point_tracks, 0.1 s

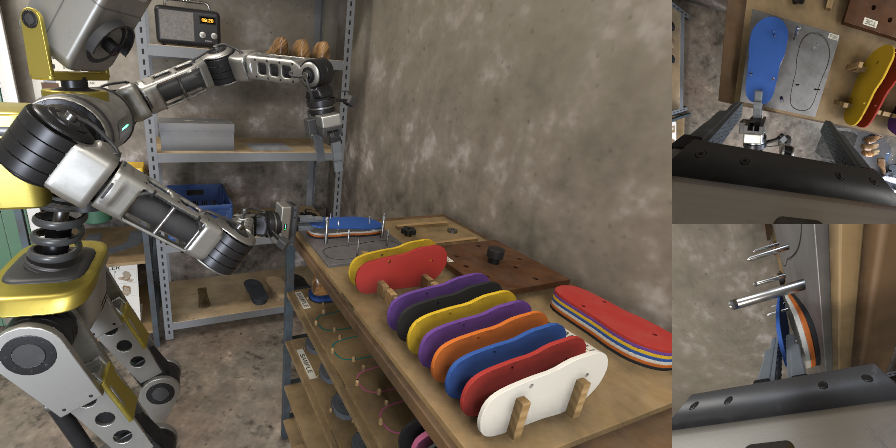R -51 -5 1106, 87 -4 48, -14 93 34, 8. L -17 -155 987, 13 90 42, 37 35 -86, 110. Base. Camera 439, 7 -94 -35
0: (276.2, 223.0, 1.048)
1: (317.5, 216.5, 1.102)
2: (316.3, 225.9, 1.111)
10: (321.3, 111.7, 0.937)
11: (338.1, 166.5, 0.931)
12: (319.2, 155.5, 1.043)
base: (0.000, 0.000, 0.000)

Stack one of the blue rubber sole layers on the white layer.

0: (276.2, 223.3, 1.049)
1: (317.8, 214.9, 1.100)
2: (316.1, 227.7, 1.113)
10: (321.5, 111.7, 0.937)
11: (338.2, 166.6, 0.931)
12: (319.3, 155.6, 1.043)
